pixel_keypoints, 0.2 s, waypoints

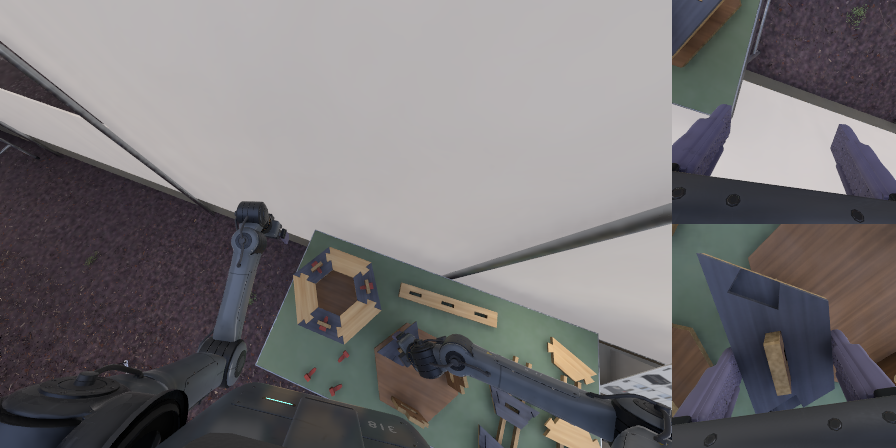R 238 428 776, 0 36 93, 55 78 -30, 81. L -230 47 813, 0 36 93, -98 -18 7, 94. Base. Camera 1788, 0 -36 -93

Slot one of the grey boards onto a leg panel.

R579691506559664502575700507 L426500501 B500500500
